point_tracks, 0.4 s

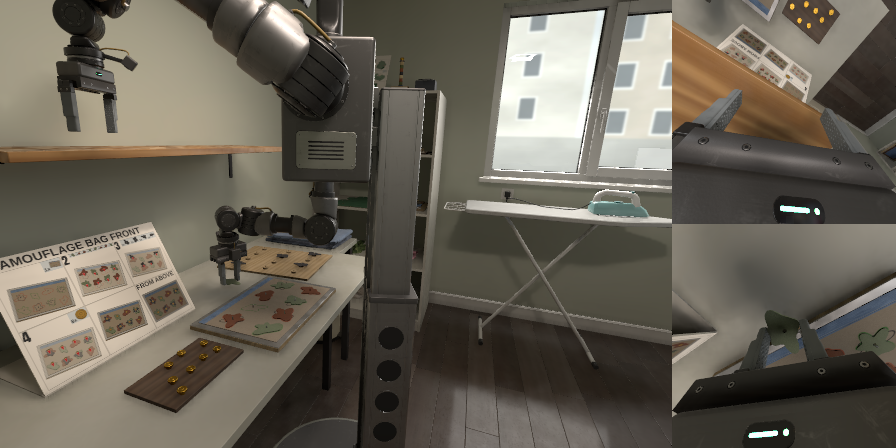R -353 183 1179, -2 97 24, 66 -17 74, 42. L -522 -210 762, -2 97 23, -2 23 -97, 110. Base. Camera 524, 2 -97 -23
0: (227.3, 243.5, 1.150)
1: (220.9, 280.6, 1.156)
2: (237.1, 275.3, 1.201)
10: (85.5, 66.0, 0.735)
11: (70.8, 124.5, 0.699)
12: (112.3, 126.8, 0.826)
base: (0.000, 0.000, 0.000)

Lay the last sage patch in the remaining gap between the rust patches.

0: (240.5, 252.1, 1.073)
1: (238.8, 292.3, 1.076)
2: (245.0, 285.6, 1.126)
10: (85.6, 65.9, 0.735)
11: (71.0, 124.5, 0.699)
12: (112.3, 126.8, 0.826)
